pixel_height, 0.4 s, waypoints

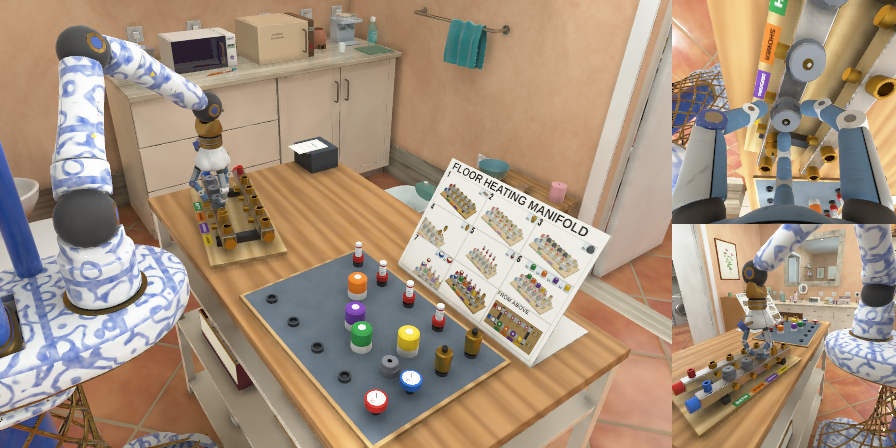R -319 693 1276, -2 100 0, 99 1 13, 43, tips 0 -30 146, 26 15 147, -25 15 147. Base. Camera 801, 1 52 85, 100 -1 0

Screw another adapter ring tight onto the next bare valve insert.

R216195109501398499501t500500501i500500500m499500500 B500500500
